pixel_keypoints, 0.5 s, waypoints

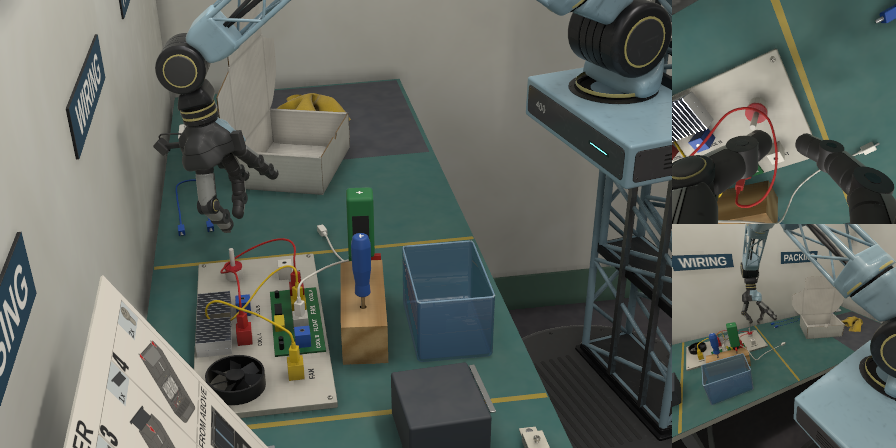R -183 -19 1627, 22 87 45, 34 -50 80, 22, tips 0 -24 176, 30 125 157, 0 22 178, -30 125 157. Base. Camera 893, -5 -87 -49

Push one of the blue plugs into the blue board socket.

R368369557369466558391453551t500499500i500500500m500500500r500499500 B500500500
